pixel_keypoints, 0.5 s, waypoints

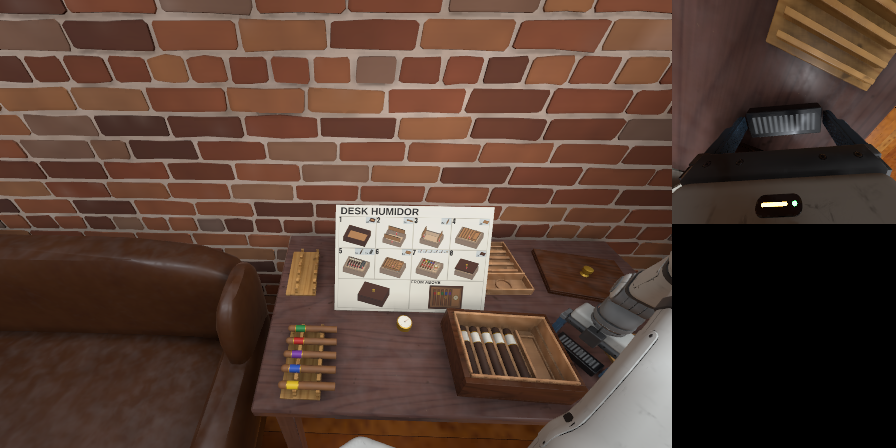R 599 314 700, 0 77 63, 45 57 -69, 110. Base. Camera 707, 0 -77 -64

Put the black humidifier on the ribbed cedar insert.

R769648500718660490763718510 B500500500
